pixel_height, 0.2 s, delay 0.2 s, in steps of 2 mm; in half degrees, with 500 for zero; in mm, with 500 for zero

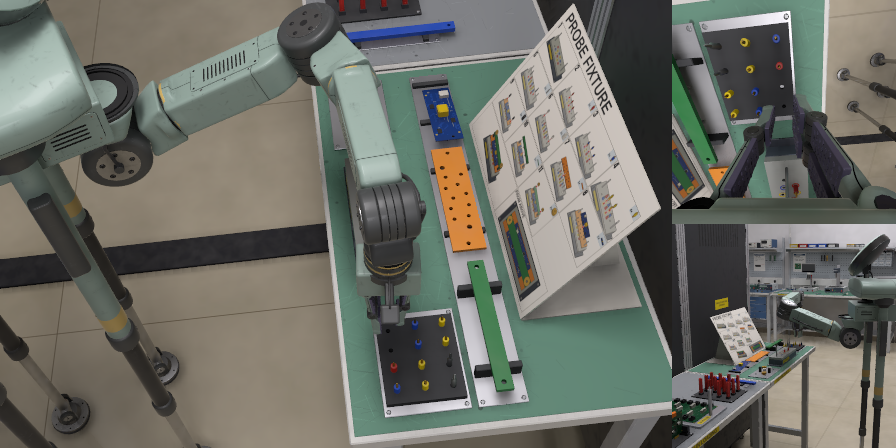R 15 1012 575, -1 100 0, -100 -1 1, 20. Camera 1918, -5 81 59, 100 6 0

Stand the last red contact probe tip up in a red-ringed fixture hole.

R393357433499503500500
